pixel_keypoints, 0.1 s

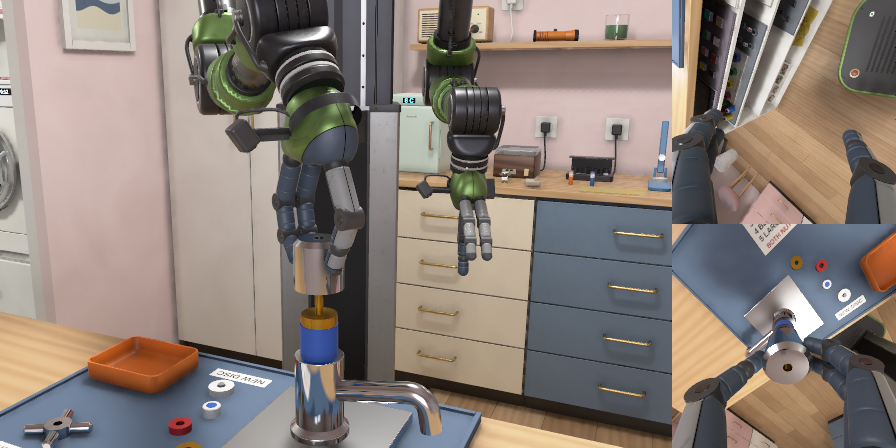R -16 27 627, 0 97 23, -52 -19 83, 39, tips 0 -26 144, 12 29 146, -12 30 146. L 214 56 1047, -2 97 -23, 3 23 97, 126, tips 0 75 145, 12 -74 147, -12 -74 147. Base. Camera 375, 0 -97 -22

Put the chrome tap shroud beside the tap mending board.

R475288482487489492464477474t500535483i500469488m500469489 L630443500625562500641538500 B500500500
